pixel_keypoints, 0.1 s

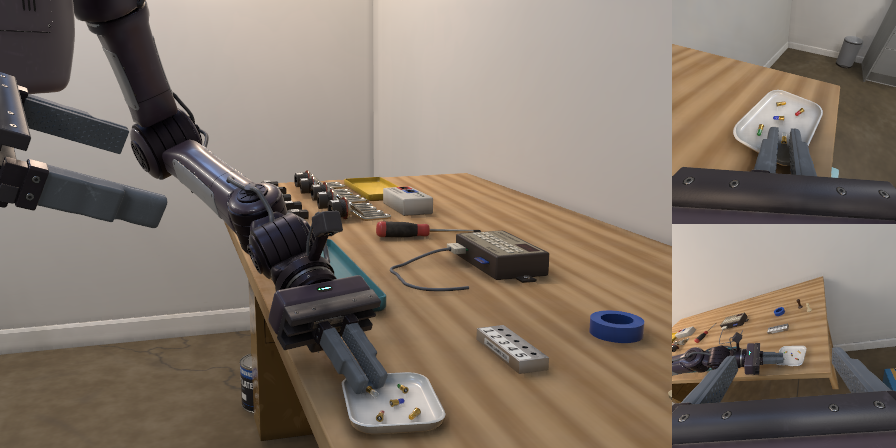R -144 -38 494, 80 22 56, 42 46 -78, 110. L 31 154 738, 46 61 -64, -86 13 -49, 13. Camera 334, -1 -98 -22

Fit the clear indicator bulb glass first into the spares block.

R116336500272364500310480500 L477606500518729502540720499
